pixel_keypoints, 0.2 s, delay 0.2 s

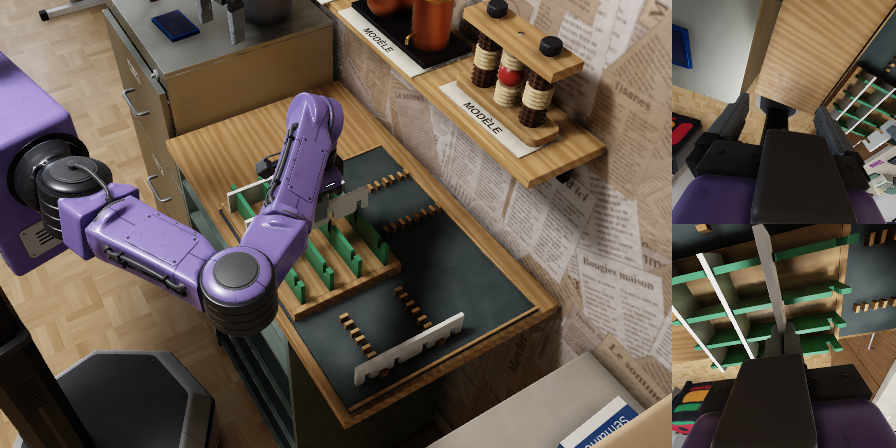R -34 -23 1224, 0 67 74, 50 64 -58, 7. L -228 -394 1356, 0 67 74, 69 53 -49, 94. Base. Camera 1019, 0 -67 -74

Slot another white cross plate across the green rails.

R479420514478487511483497514 L378130500 B500500500
